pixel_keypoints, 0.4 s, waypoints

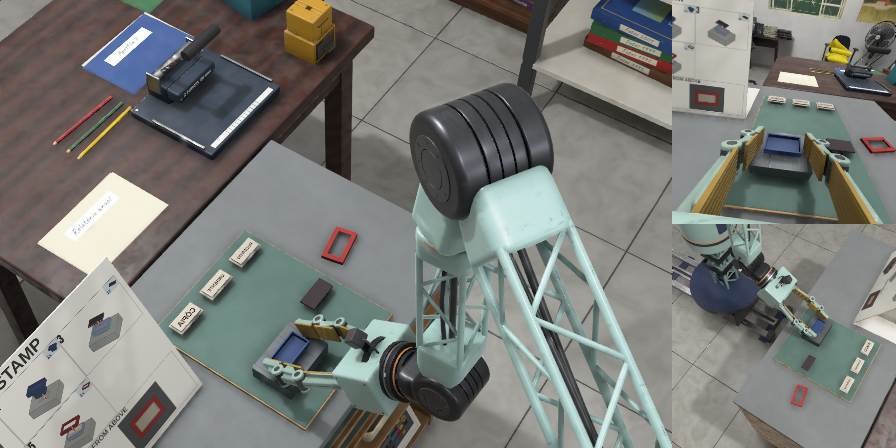R -70 207 1675, -69 -5 72, 56 -66 49, 78. Camera 1538, 0 -60 -80

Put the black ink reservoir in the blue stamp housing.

R511675494445692495477633493
